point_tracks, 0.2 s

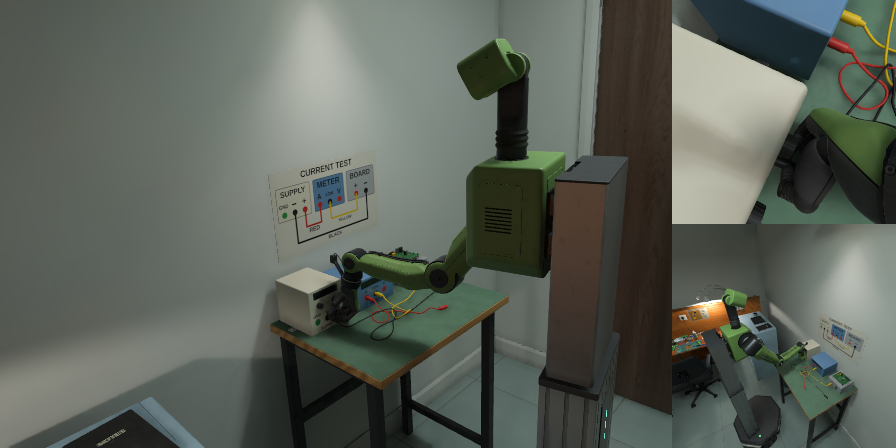R -17 309 1619, -63 77 -9, 53 51 67, 0, tips 13 36 106, 18 57 109, 7 45 62, -10 43 56. Base. Camera 801, -8 -95 -29
0: (353.5, 290.9, 1.629)
1: (328.1, 319.3, 1.612)
2: (331.5, 321.7, 1.626)
3: (0.013, 0.036, 0.106)
4: (0.018, 0.057, 0.109)
5: (0.007, 0.045, 0.062)
6: (-0.010, 0.043, 0.056)
base: (0.000, 0.000, 0.000)

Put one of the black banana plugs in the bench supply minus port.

0: (354.0, 290.7, 1.628)
1: (328.3, 318.8, 1.611)
2: (331.7, 321.3, 1.624)
3: (0.014, 0.036, 0.106)
4: (0.018, 0.056, 0.109)
